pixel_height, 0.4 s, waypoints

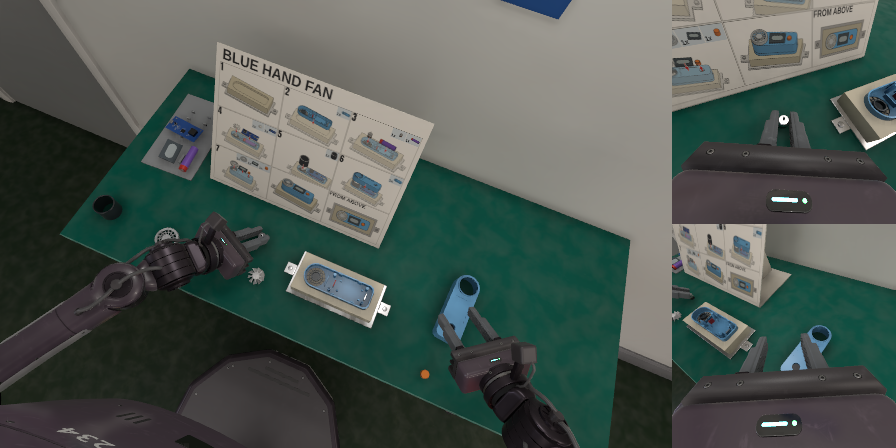R 260 658 95, -19 57 80, 97 0 22, 48. L -116 749 278, 60 62 51, 65 0 -76, 15. Base. Camera 776, 6 92 38, 100 -6 0

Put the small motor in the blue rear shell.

R458318118 L265235063500500500495
